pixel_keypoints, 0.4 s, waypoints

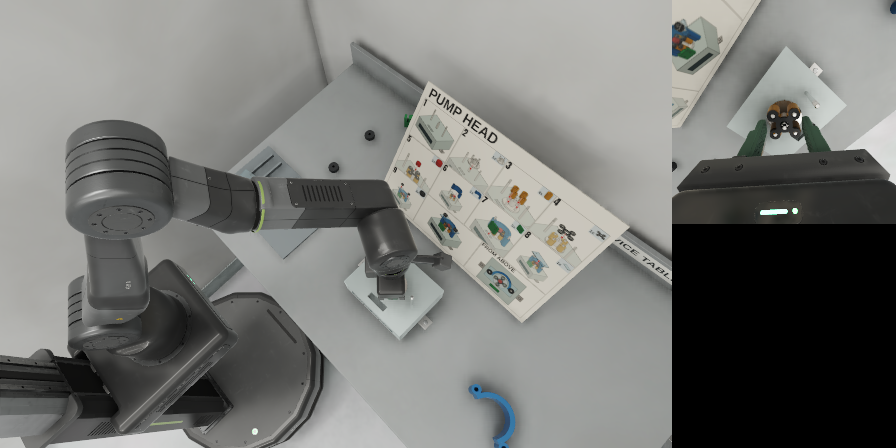R 112 112 857, 15 38 91, -3 92 -38, 50. Camera 941, -15 -38 -91

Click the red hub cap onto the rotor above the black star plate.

R540527456546534460542583463
